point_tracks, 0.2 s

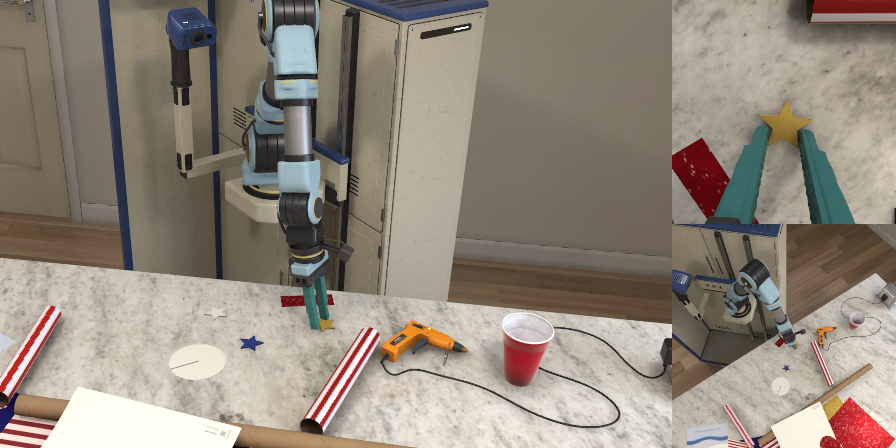R -33 190 1628, 14 91 39, -47 41 -78, 28. Camera 966, 4 -87 -48
0: (309.4, 264.2, 1.581)
1: (324.2, 311.5, 1.646)
2: (312.6, 323.3, 1.609)

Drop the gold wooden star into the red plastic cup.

0: (309.5, 264.5, 1.581)
1: (323.4, 312.7, 1.643)
2: (313.5, 322.7, 1.612)
